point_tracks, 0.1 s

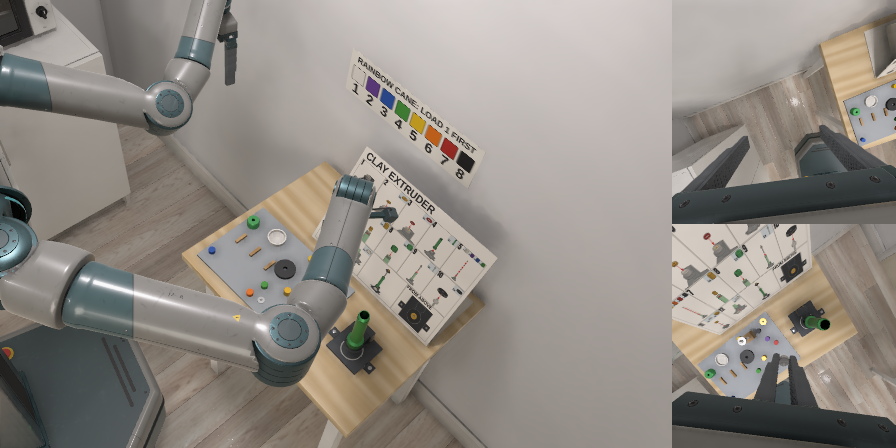R -3 96 1393, -14 57 81, 1 82 -57, 17. L -300 -409 1625, -13 57 81, 51 74 -43, 128. Base. Camera 1434, 13 -57 -81
0: (341.6, 236.9, 1.295)
1: (333.3, 260.1, 1.403)
2: (333.5, 274.7, 1.382)
10: (216.0, 22.4, 1.528)
11: (229.7, 80.2, 1.593)
12: (204.3, 43.4, 1.657)
base: (0.000, 0.000, 0.000)

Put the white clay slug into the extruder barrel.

0: (369.3, 258.7, 1.275)
1: (357.5, 281.0, 1.382)
2: (360.2, 295.2, 1.363)
